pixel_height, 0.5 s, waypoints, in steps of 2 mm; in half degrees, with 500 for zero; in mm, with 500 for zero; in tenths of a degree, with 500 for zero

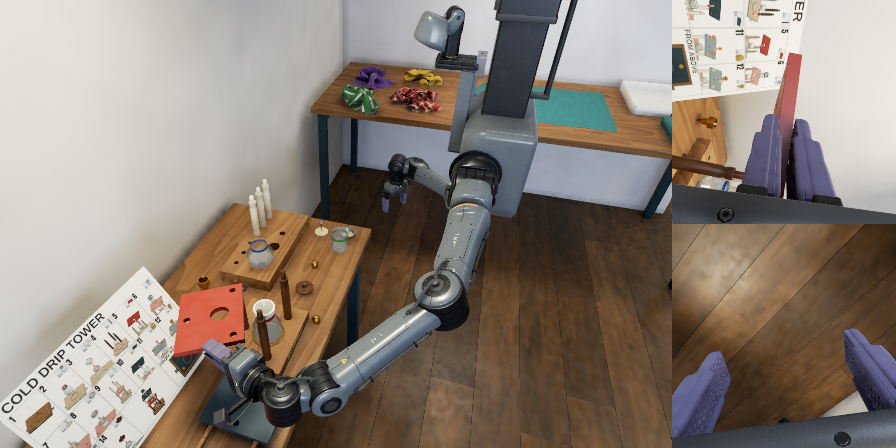R 248 1152 1586, 0 100 0, -80 0 -60, 94. L -267 774 555, -78 10 61, -7 -99 8, 12. Base. Camera 1763, -1 62 78, 100 1 0

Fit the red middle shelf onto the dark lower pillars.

R393204305 L232307486510554504488 B500500500
